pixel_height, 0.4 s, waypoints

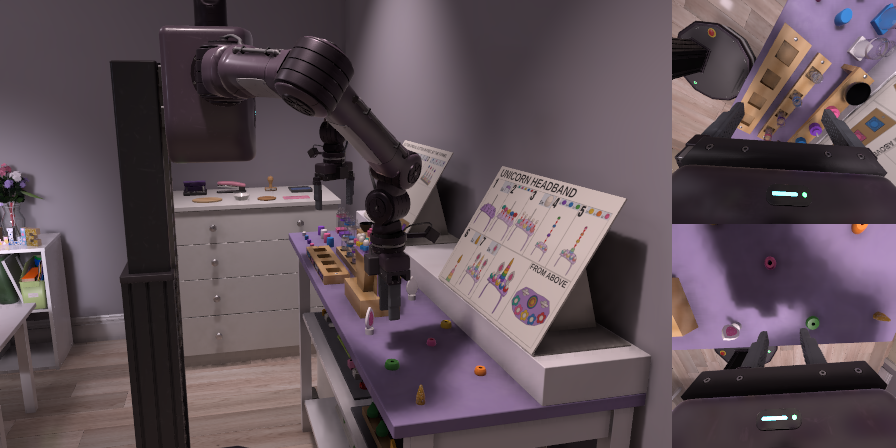R 101 420 1058, 3 100 0, 25 0 -97, 44. L -7 330 1674, 0 100 0, 75 0 66, 110. Base. Camera 514, 0 23 97, 100 1 0

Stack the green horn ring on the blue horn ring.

R392342049500499503500 L333202183 B500500500
